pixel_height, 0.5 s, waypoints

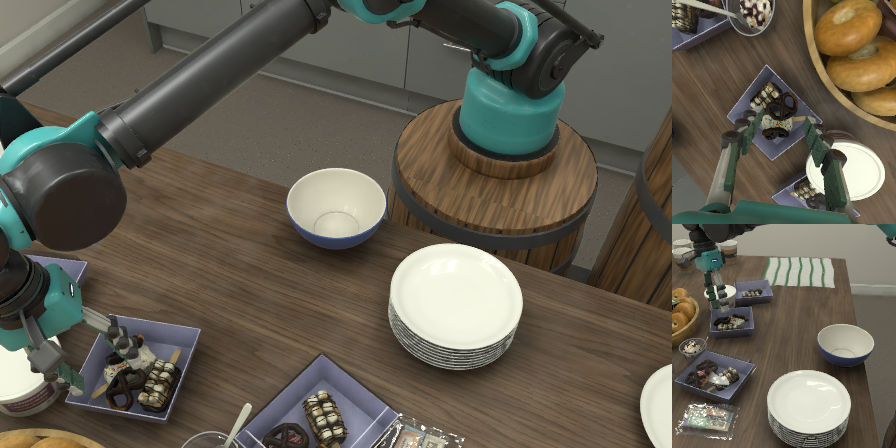R -275 679 401, 24 97 6, -91 25 -34, 61. Camera 759, 0 73 68, 100 0 0

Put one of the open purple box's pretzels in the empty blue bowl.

R120380041500505501500
